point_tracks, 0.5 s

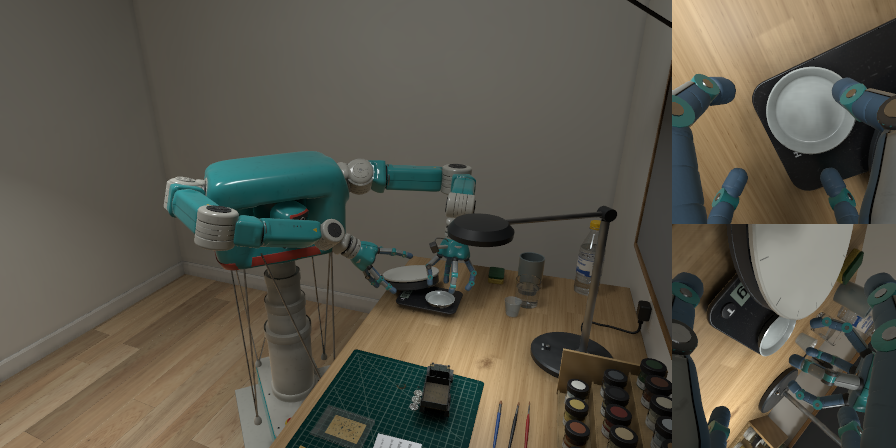R 156 130 1218, 83 48 30, 56 -62 -56, 126, tips 0 -73 123, 72 0 123, 0 72 123, -72 0 123. L 307 163 1186, -10 98 14, -99 -12 10, 86, tips 0 50 123, 50 0 123, 0 -50 123, -50 0 123. Camera 666, -5 -94 -35
0: (355.9, 250.0, 1.182)
1: (375.0, 283.8, 1.259)
2: (407.9, 254.5, 1.177)
3: (0.000, -0.073, 0.123)
4: (0.072, 0.000, 0.123)
5: (0.000, 0.072, 0.123)
6: (-0.072, 0.000, 0.123)
10: (454.4, 239.9, 1.169)
11: (428.3, 280.6, 1.191)
12: (467.8, 285.8, 1.181)
13: (0.000, 0.050, 0.123)
14: (0.050, 0.000, 0.123)
15: (0.000, -0.050, 0.123)
16: (-0.050, 0.000, 0.123)

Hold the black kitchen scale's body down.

0: (356.0, 250.2, 1.181)
1: (375.1, 284.1, 1.258)
2: (408.1, 254.8, 1.176)
10: (460.6, 241.6, 1.173)
11: (434.0, 282.5, 1.183)
12: (473.1, 288.2, 1.180)
